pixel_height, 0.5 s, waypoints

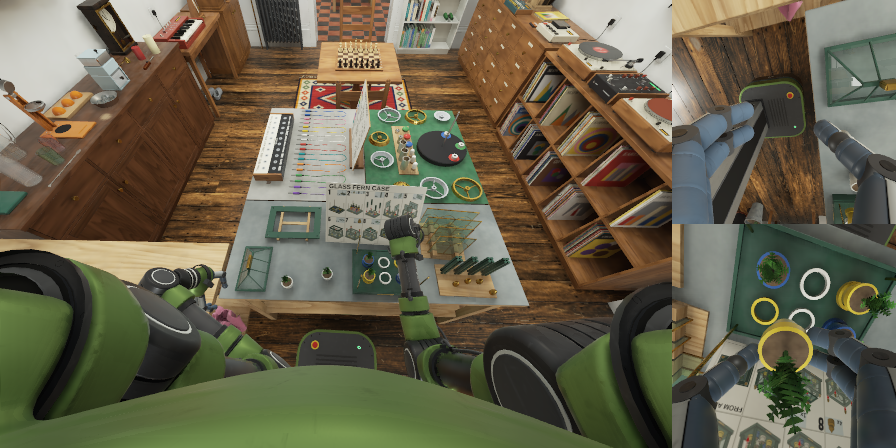R 254 805 350, -1 100 0, -94 -1 -35, 40, tips 0 -29 145, 12 29 146, -12 28 146. L -398 771 177, 5 99 -14, 31 12 94, 55, tips 0 37 145, 12 -36 146, -12 -35 146. Base. Camera 986, 0 86 51, 100 0 0

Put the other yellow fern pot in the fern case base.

R403255105500513499486t500510497i500491498m500491498 L217294215500500500501t500500500i500500500m500500500 B500499500
